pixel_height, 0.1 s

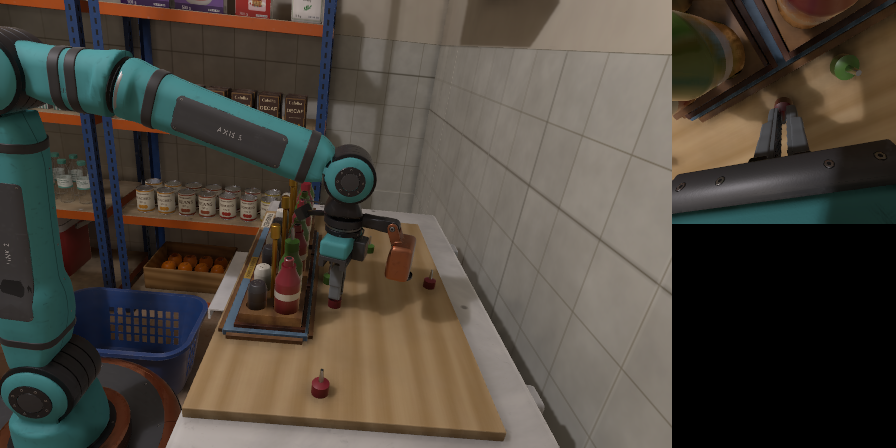R 41 421 673, 0 100 0, 29 0 96, 8. Camera 472, 4 39 92, 100 -9 0

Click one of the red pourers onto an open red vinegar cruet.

R335289051500500500492
